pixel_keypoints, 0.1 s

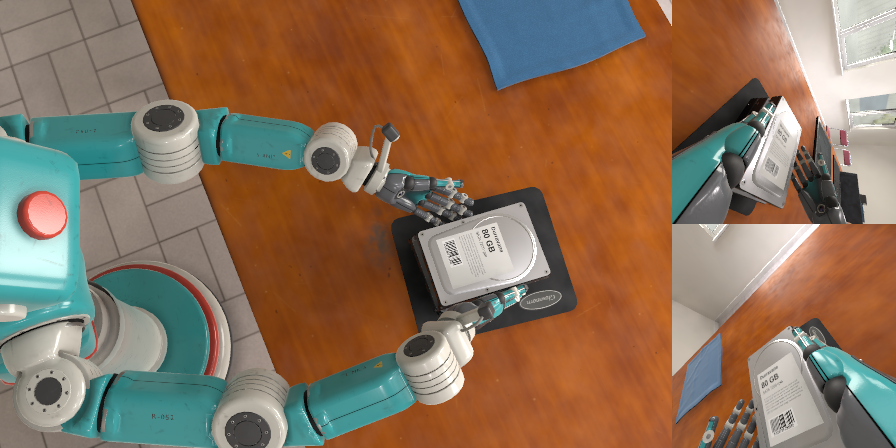R 179 48 877, 7 -90 43, 78 31 54, 19, tips 37 68 49, 17 95 63, 3 101 68, -12 95 65, -27 79 57. L 134 -8 881, 57 67 -47, -68 7 -73, 17, tips 36 -69 49, 18 -94 64, 3 -98 71, -11 -94 66, -25 -80 58. Camera 1729, 0 -25 -97

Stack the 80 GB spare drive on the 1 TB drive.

R646699508636549509650557500t500500500i500500500m498490509r499488510l500495504 L548404504599496503614494499i500500501m500501500r498508507l498502500
